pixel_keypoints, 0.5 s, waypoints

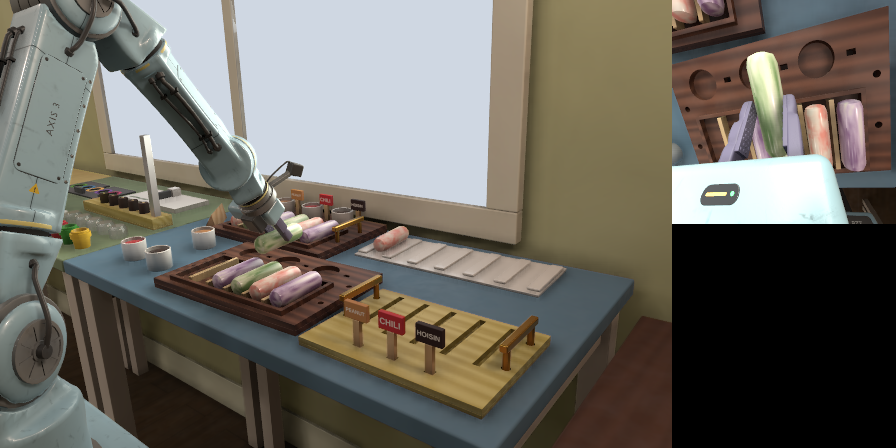R -97 18 1031, 41 62 67, 79 14 -60, 31. Base. Camera 415, -5 -96 -29

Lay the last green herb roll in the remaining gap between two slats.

R359468506387525504403531508 B500500500
